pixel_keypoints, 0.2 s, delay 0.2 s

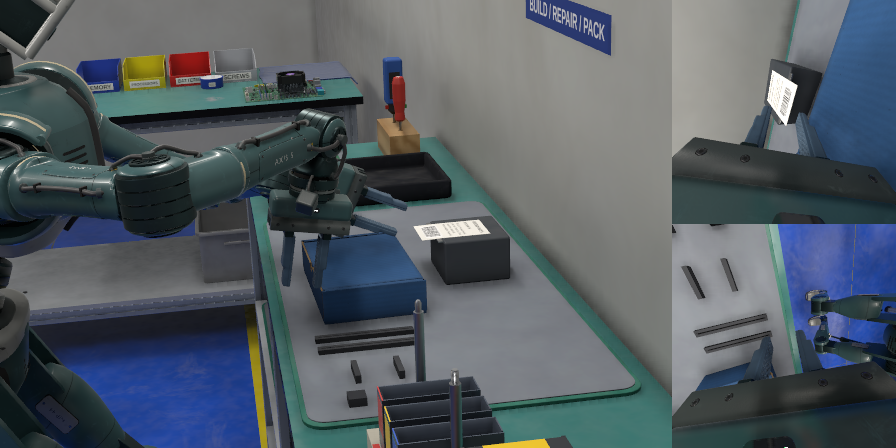R -48 76 1588, -12 95 28, -98 -7 -19, 33. L 96 -11 1852, 93 31 21, -36 90 25, 35. Base. Camera 684, -6 -95 -31

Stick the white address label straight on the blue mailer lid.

R475457500 L505464504565519504577474504 B500500500
